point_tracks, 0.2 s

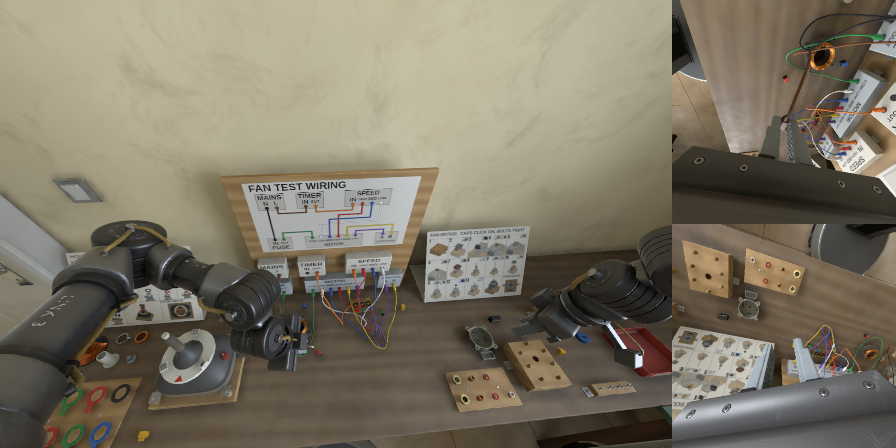R 426 233 508, -11 62 77, -84 36 -41, 28. L -88 314 579, 26 53 80, 2 -84 55, 11. Base. Camera 864, 0 -75 -67
0: (572.0, 308.1, 0.415)
1: (527.8, 319.8, 0.518)
2: (517.5, 331.4, 0.498)
10: (279.7, 339.1, 0.482)
11: (301.6, 337.9, 0.587)
12: (300.4, 351.4, 0.570)
base: (0.000, 0.000, 0.000)

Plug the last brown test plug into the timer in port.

0: (572.0, 308.1, 0.415)
1: (527.8, 319.8, 0.518)
2: (517.4, 331.3, 0.498)
10: (284.8, 325.4, 0.488)
11: (305.7, 326.0, 0.593)
12: (307.1, 334.1, 0.582)
